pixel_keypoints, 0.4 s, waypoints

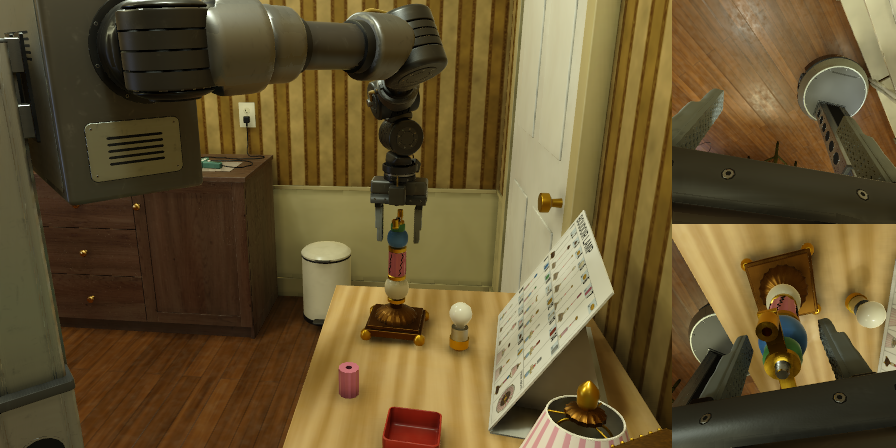R 129 24 1195, 1 95 30, 97 6 -22, 64. L -405 -342 1383, 1 95 30, 59 24 -77, 110. Base. Camera 1364, -1 -95 -31

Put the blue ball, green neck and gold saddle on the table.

R562433500547516499575518503 L326208500 B500500500
